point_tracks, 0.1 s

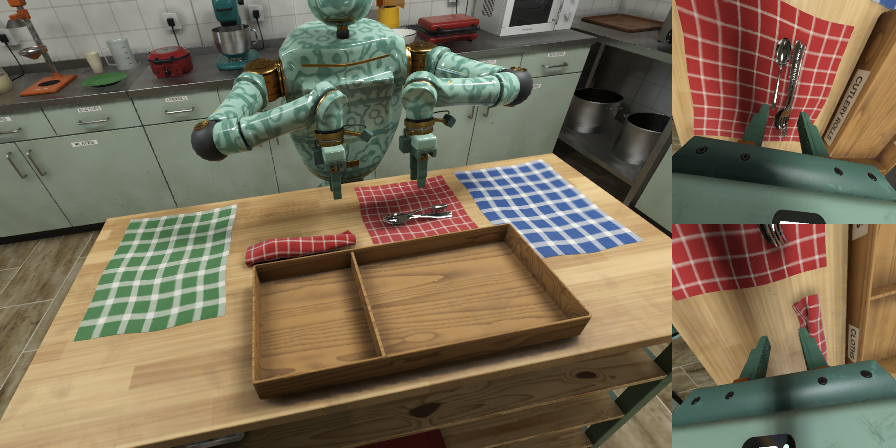R -1 -85 882, 10 86 50, 16 48 -86, 41. L 209 -115 901, 9 86 50, 14 48 -86, 40. Base. Camera 606, -6 -77 -63
0: (329.8, 142.2, 0.822)
1: (332.8, 184.3, 0.908)
2: (336.7, 194.1, 0.856)
10: (418.1, 131.0, 0.842)
11: (421.1, 182.3, 0.875)
12: (413.0, 173.6, 0.927)
base: (0.000, 0.000, 0.000)

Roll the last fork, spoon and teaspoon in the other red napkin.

0: (329.4, 142.4, 0.822)
1: (332.5, 184.6, 0.908)
2: (336.4, 194.3, 0.856)
10: (417.8, 131.2, 0.841)
11: (420.8, 182.4, 0.875)
12: (412.7, 173.7, 0.927)
base: (0.002, 0.047, -0.002)
